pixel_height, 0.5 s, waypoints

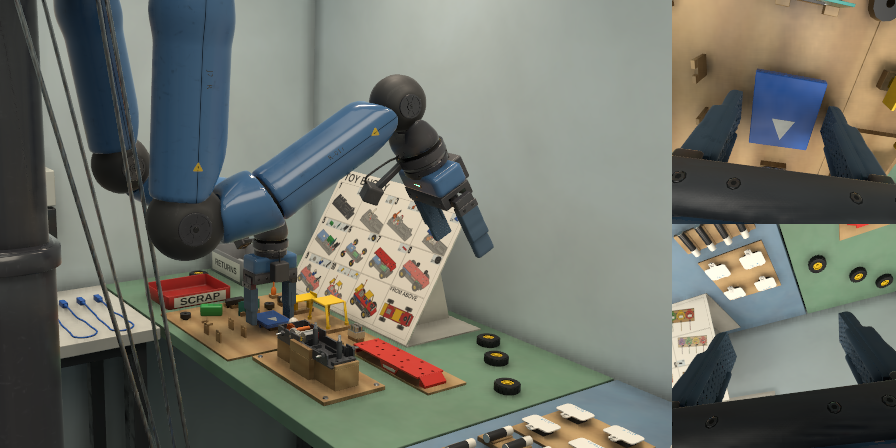R 185 300 1232, 45 86 22, -45 0 89, 94. L -116 569 1658, 0 100 0, 83 0 56, 72. Base. Camera 595, 1 23 97, 100 -2 0

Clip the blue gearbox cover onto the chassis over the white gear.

R459236294 L269313027500500500473 B500500500
